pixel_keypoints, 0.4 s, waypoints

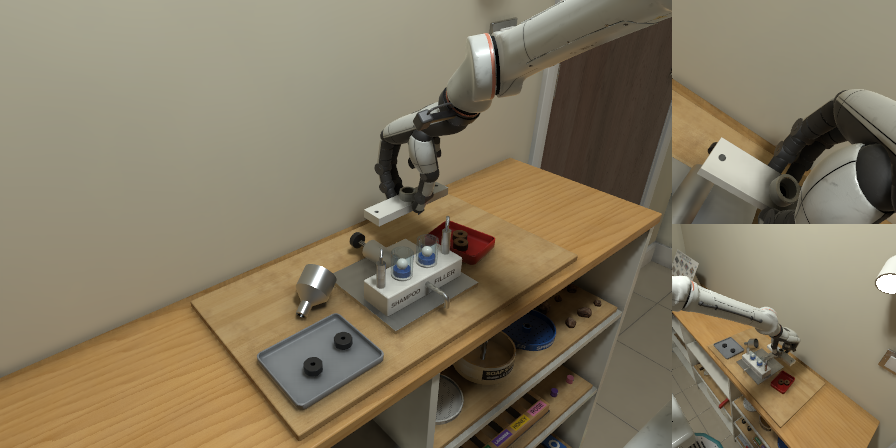R 127 -49 927, 3 84 54, -58 -42 70, 34, tips 21 38 176, 34 93 178, 9 94 178, -14 61 79, -31 59 72. Base. Camera 577, -4 -85 -52

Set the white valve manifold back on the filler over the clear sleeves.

R581366385586478396569464388t503526493i498486496m499489496r500501500l501500500 B500500500
